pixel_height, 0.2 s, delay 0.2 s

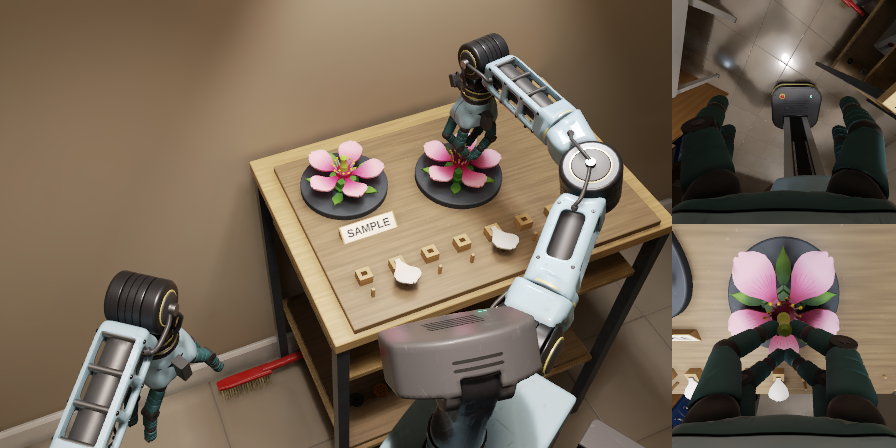R 246 1017 1052, 0 100 0, 92 0 38, 7, tips 18 -11 130, 19 12 130, -19 5 131, -19 -5 131. L -239 944 492, 0 100 0, 61 0 79, 112, tips 19 66 131, 19 -66 131, -19 -66 131, -19 66 131. Base. Camera 1132, -1 76 65, 100 1 0

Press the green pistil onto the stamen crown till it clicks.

R466151105500500500493t500510495i500481491m500481490r500519490 L174390188t500500500r500500500 B500500500
